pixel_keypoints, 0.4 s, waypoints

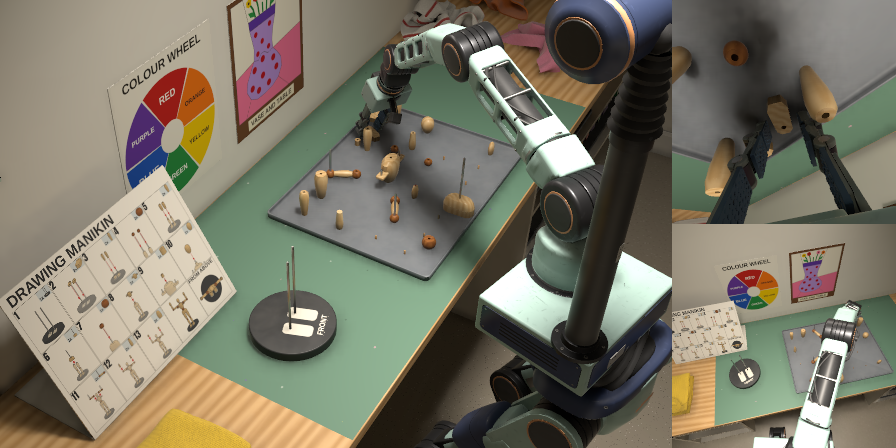R 84 -239 2276, -21 43 88, -88 30 -36, 37. Base. Camera 1339, 0 -76 -65

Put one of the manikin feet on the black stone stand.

R546313500537351497530354503
